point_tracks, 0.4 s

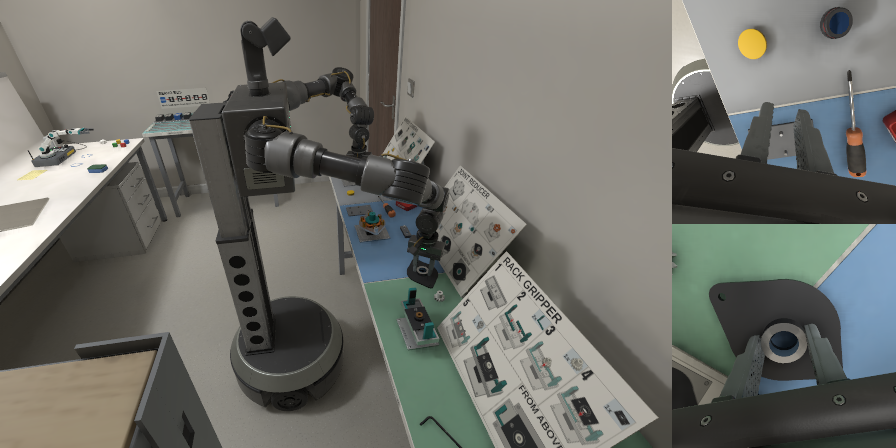R 302 159 1195, 3 84 54, -88 -23 41, 41. L 108 -218 1604, 4 84 55, 96 11 -24, 22. Base. Camera 818, -4 -84 -55
0: (425.5, 240.7, 1.130)
1: (430.4, 271.1, 1.182)
2: (413.3, 266.1, 1.207)
10: (358.1, 152.1, 1.538)
11: (362.6, 176.8, 1.599)
12: (353.8, 176.0, 1.609)
base: (0.000, 0.000, 0.000)

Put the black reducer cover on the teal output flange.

0: (426.4, 232.1, 1.112)
1: (430.0, 263.0, 1.167)
2: (415.3, 258.9, 1.188)
10: (358.2, 152.1, 1.538)
11: (362.6, 176.8, 1.599)
12: (353.9, 176.1, 1.609)
